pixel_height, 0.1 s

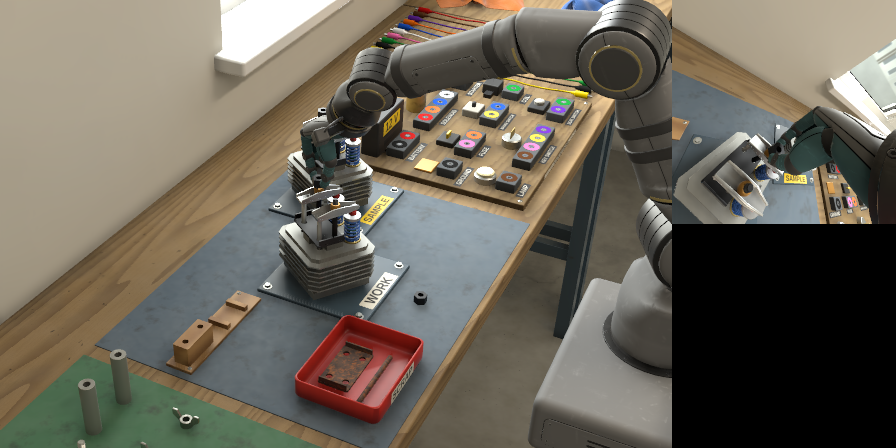R -12 729 1219, 0 100 -2, -56 2 83, 5, tips 13 27 104, 14 51 106, 6 37 56. Base. Camera 887, 1 55 83, 100 -2 0

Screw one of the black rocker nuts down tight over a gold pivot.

R318177158502567499495t503514496i503481493m500500499 B500500500
